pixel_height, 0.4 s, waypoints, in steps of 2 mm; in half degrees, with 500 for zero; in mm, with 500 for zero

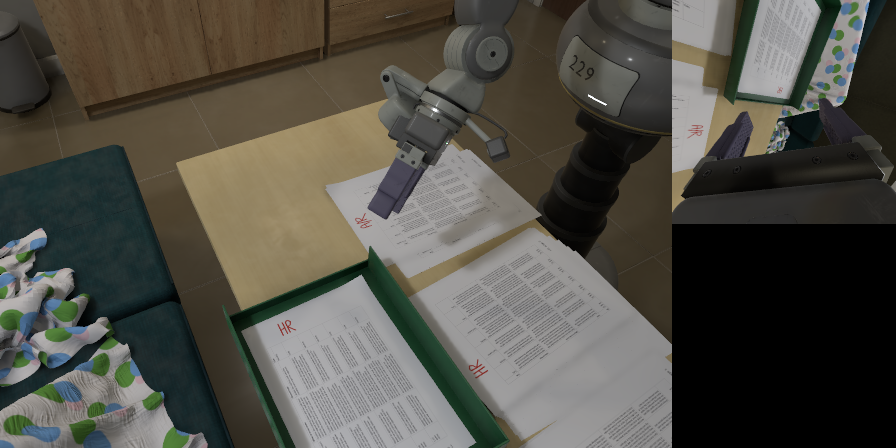R 78 501 480, -48 73 -49, -27 -65 -71, 94. Camera 1438, 1 75 66, 100 -1 0

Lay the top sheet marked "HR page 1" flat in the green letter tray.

R393180482491501504500
